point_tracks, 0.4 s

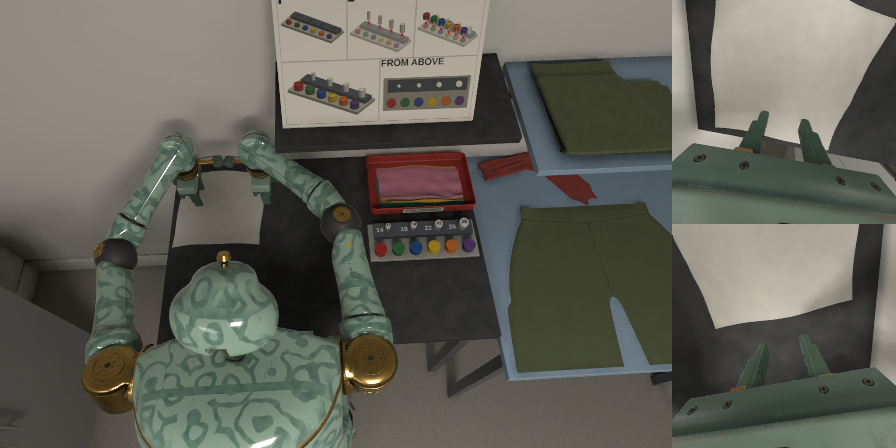R -198 -89 1305, 0 45 89, -5 -89 45, 43. L -389 -83 1300, 0 46 89, 5 89 -46, 43. Base. Camera 1197, 0 -46 -89
0: (259.6, 168.0, 1.198)
1: (265.4, 201.2, 1.290)
2: (265.8, 182.2, 1.319)
10: (186.2, 170.2, 1.194)
11: (197.3, 203.4, 1.286)
12: (199.1, 184.5, 1.315)
base: (0.000, 0.000, 0.000)

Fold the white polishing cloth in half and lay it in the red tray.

0: (259.7, 168.0, 1.197)
1: (265.4, 201.2, 1.290)
2: (265.9, 182.2, 1.318)
10: (186.3, 170.2, 1.193)
11: (197.4, 203.4, 1.286)
12: (199.2, 184.4, 1.314)
base: (0.000, 0.047, 0.000)
